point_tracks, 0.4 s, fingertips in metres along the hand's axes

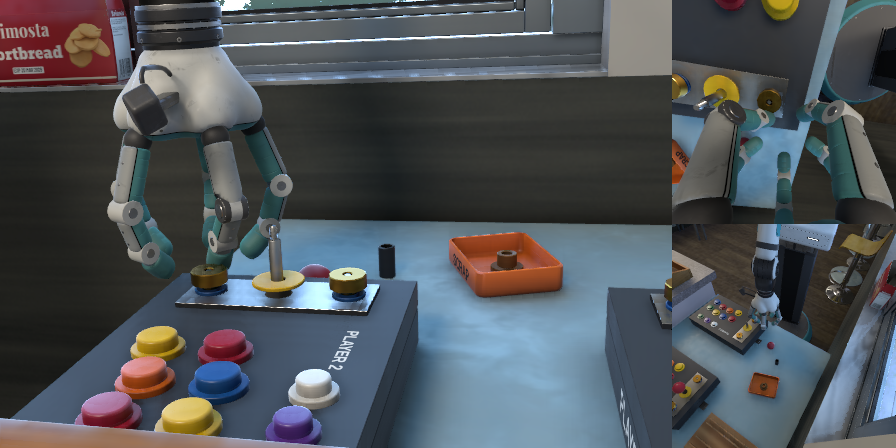R -103 16 593, 5 96 28, -53 -21 82, 53, tips 0 -30 144, 35 -11 146, 22 30 147, -21 30 147, -35 -11 146. Base. Camera 1050, -5 -96 -28
0: (184.8, 86.2, 0.559)
1: (220.4, 256.3, 0.563)
2: (183.3, 233.8, 0.623)
3 thumb: (0.000, -0.030, 0.144)
4 index: (0.035, -0.011, 0.146)
5 middle: (0.022, 0.030, 0.147)
6 ring: (-0.021, 0.030, 0.147)
7 little: (-0.035, -0.011, 0.146)
base: (0.000, 0.000, 0.000)

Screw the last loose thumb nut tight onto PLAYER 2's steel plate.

0: (190.0, 87.1, 0.554)
1: (230.7, 261.5, 0.551)
2: (184.8, 233.6, 0.624)
3 thumb: (0.000, -0.054, 0.149)
base: (0.000, 0.000, -0.001)
